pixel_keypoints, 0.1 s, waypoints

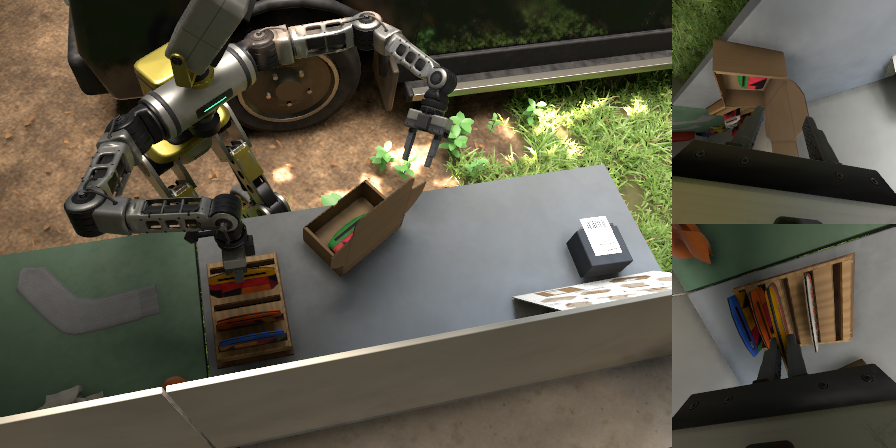R -224 116 1289, -1 67 75, -20 -73 65, 10. L 213 -170 1470, -29 94 16, 81 33 -49, 55. Base. Camera 2146, 5 -50 -87

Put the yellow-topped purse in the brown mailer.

R395518498402576499402566495 L594337500 B500500500
